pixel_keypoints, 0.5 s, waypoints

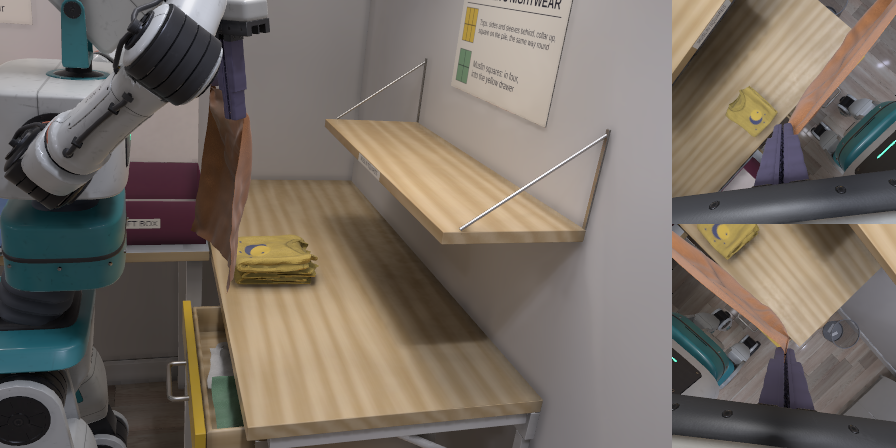R -155 -175 1006, 3 91 42, 79 23 -57, 3. L -226 -280 1260, 12 92 37, -43 38 -82, 2. Base. Camera 1504, 9 -93 -36

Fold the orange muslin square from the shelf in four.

R390246513392360513404364511 L371214510378311508386307511 B500500500
